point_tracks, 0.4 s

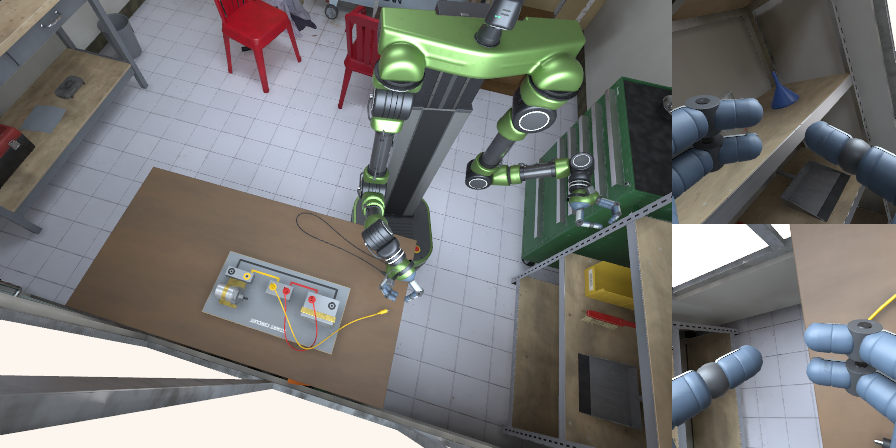R 207 243 1072, 9 90 43, -88 -13 46, 24, tips 0 -21 130, 12 20 131, -12 20 130. L 901 5 1113, 34 80 -49, -84 49 22, 24, tips 0 21 129, 12 -20 131, -12 -20 131. Base. Camera 2095, 4 -42 -91
0: (399.5, 267.4, 1.021)
1: (406.5, 300.6, 1.062)
2: (393.1, 297.4, 1.082)
3: (0.000, -0.021, 0.130)
4: (0.012, 0.020, 0.131)
5: (-0.012, 0.020, 0.130)
10: (581.3, 196.8, 1.172)
11: (600.0, 227.7, 1.118)
12: (613.5, 221.2, 1.108)
13: (0.000, 0.021, 0.129)
14: (0.012, -0.020, 0.131)
15: (-0.012, -0.020, 0.131)
base: (0.000, 0.000, 0.000)

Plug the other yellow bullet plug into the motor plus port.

0: (397.3, 267.6, 1.021)
1: (404.6, 300.8, 1.063)
2: (391.2, 297.5, 1.083)
3: (0.000, -0.022, 0.129)
4: (0.012, 0.020, 0.130)
10: (580.1, 196.5, 1.169)
11: (598.8, 227.5, 1.115)
12: (612.3, 220.9, 1.105)
base: (0.000, -0.002, -0.001)
